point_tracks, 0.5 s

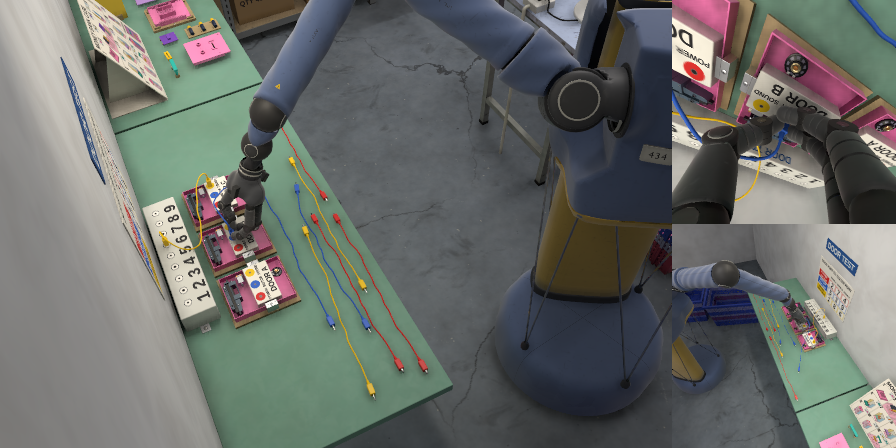R -267 12 1708, -28 77 57, 78 53 -33, 0, tips 0 -11 173, 15 0 169, -15 14 177. Base. Camera 1375, -8 -62 -78
0: (243.8, 191.3, 1.640)
1: (231.8, 225.4, 1.712)
2: (237.3, 229.4, 1.705)
3: (0.000, -0.011, 0.173)
4: (0.015, 0.000, 0.169)
5: (-0.015, 0.014, 0.177)
base: (0.000, 0.000, 0.000)

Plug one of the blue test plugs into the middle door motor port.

0: (244.0, 188.2, 1.633)
1: (232.1, 222.6, 1.705)
2: (237.5, 226.6, 1.699)
3: (0.000, -0.012, 0.173)
4: (0.015, 0.001, 0.169)
5: (-0.015, 0.015, 0.177)
